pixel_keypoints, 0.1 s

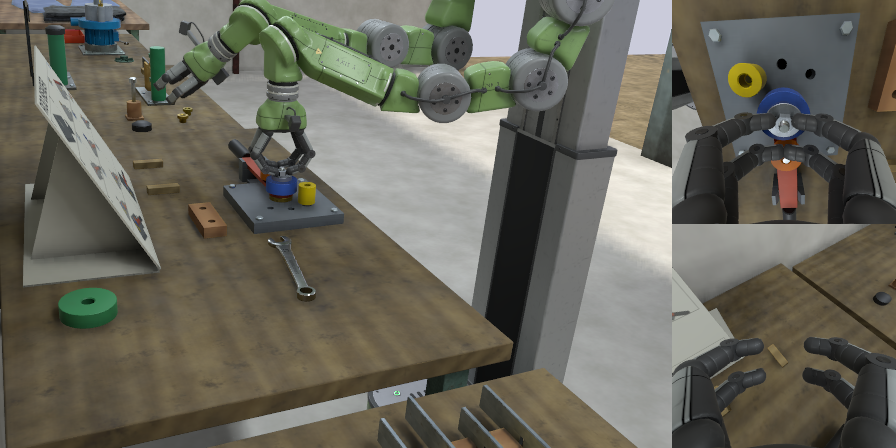R -356 -280 1516, -76 50 41, 24 -37 90, 39, tips 19 -27 130, 18 28 130, -18 27 130, -18 -28 130. L -111 -100 1392, -7 92 39, -94 8 -34, 14, tips 19 14 131, 18 -16 131, -18 -6 130, -18 7 130. Base. Camera 1424, 7 -92 -39

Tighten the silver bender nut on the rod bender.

R372254500i500500500m500501500r500500500 L445333501433423501452421502t500503500i500497500m500499499r500501499 B500500500
